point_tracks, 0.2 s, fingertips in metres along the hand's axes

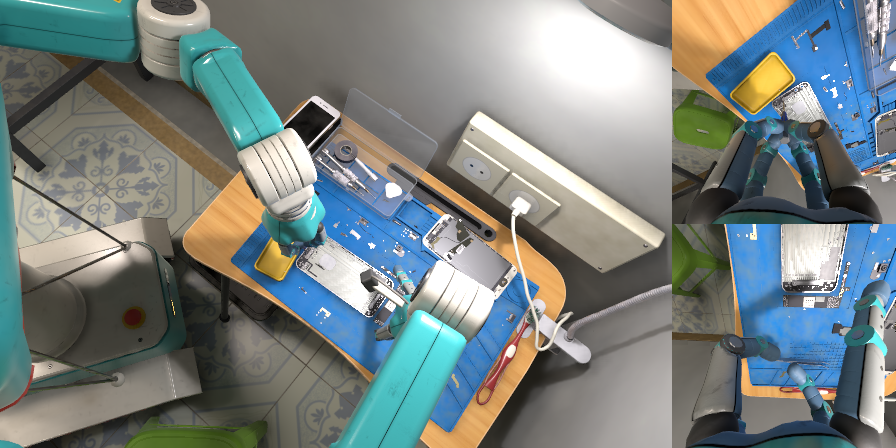R 108 159 700, -5 36 93, 99 -13 10, 16, tips 0 -15 111, 93 0 111, 0 14 111, -95 0 110. L -53 22 724, 5 39 92, 39 -86 34, 3, tips 0 8 123, 8 0 123, 0 -8 123, -10 0 124. Base. Camera 785, 5 -36 -93
0: (428.2, 317.4, 0.588)
1: (397.3, 333.7, 0.698)
2: (421.0, 329.9, 0.702)
3 thumb: (0.000, -0.015, 0.111)
4 index: (0.093, 0.000, 0.111)
5 middle: (0.000, 0.014, 0.111)
6 ring: (-0.095, 0.000, 0.110)
10: (288.6, 203.0, 0.614)
11: (303.2, 230.7, 0.728)
12: (296.8, 244.0, 0.720)
13 thumb: (0.000, 0.008, 0.123)
14 index: (0.008, 0.000, 0.123)
15 middle: (0.000, -0.008, 0.123)
16 ring: (-0.010, 0.000, 0.124)
base: (0.000, 0.000, 0.000)

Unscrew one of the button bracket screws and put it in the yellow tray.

0: (428.3, 317.4, 0.588)
1: (397.3, 333.7, 0.698)
2: (421.0, 329.9, 0.702)
4 index: (0.096, 0.000, 0.108)
5 middle: (0.000, 0.015, 0.111)
6 ring: (-0.096, 0.000, 0.108)
10: (287.7, 202.7, 0.613)
11: (304.8, 233.0, 0.725)
12: (294.4, 241.1, 0.721)
13 thumb: (0.000, 0.000, 0.118)
14 index: (-0.003, 0.002, 0.117)
15 middle: (-0.001, 0.004, 0.116)
16 ring: (0.003, 0.002, 0.117)
